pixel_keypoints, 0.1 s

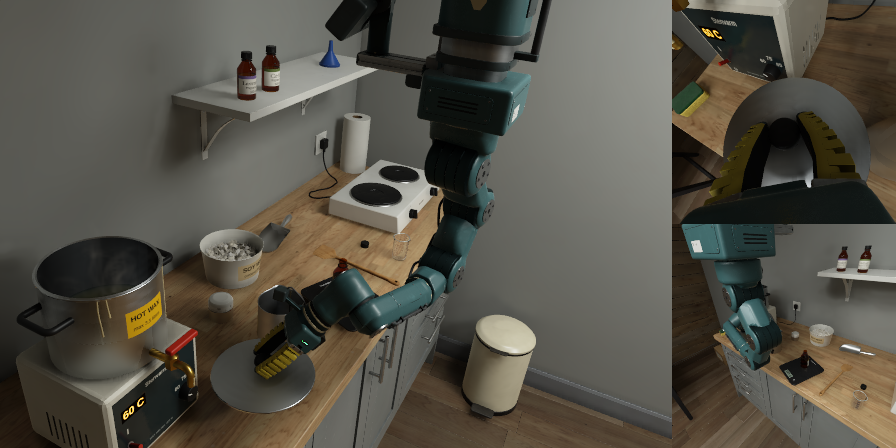R -148 273 1087, -75 63 20, -17 -47 86, 36. Base. Camera 890, 8 -88 -47

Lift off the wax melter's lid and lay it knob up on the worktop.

R467680520424738533424726506
